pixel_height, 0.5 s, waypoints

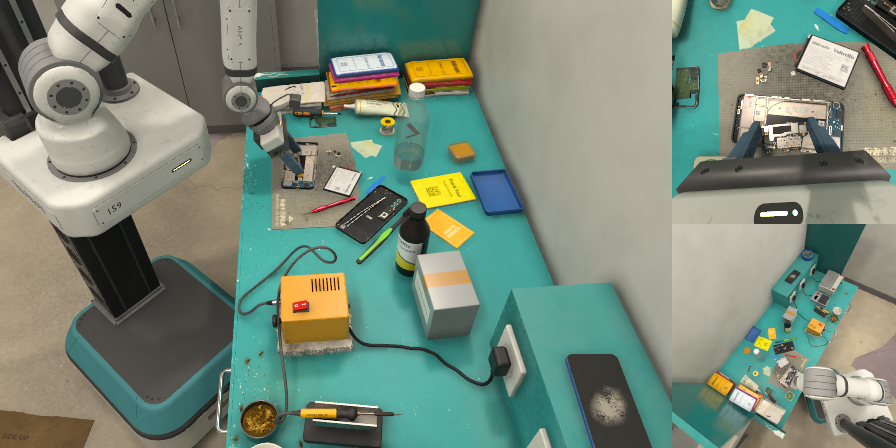R -97 849 975, 47 88 6, 13 0 -99, 66. Camera 869, 0 74 67, 100 0 0

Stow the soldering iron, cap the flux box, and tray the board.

R324150077500500499496
